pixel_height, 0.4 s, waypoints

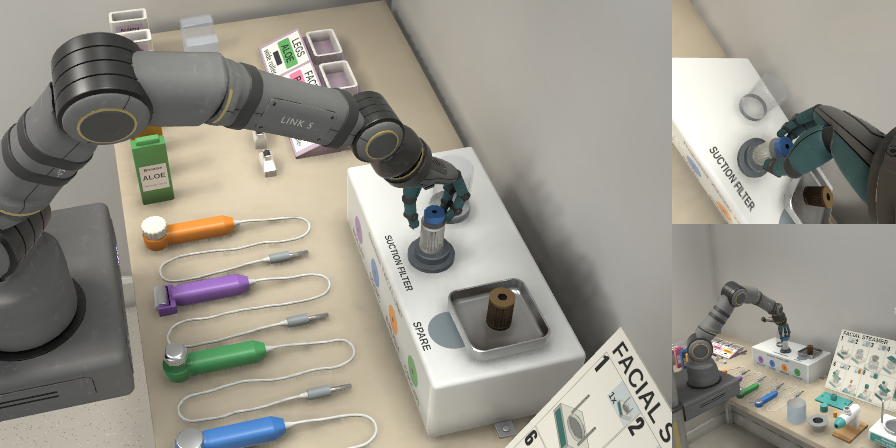R 113 885 927, -3 100 -3, 88 4 47, 34, tips 13 16 105, 18 63 106, 3 63 105. Base. Camera 960, -1 70 72, 100 1 0

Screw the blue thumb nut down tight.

R433210085505386499501t500499500i500500500 B500500500
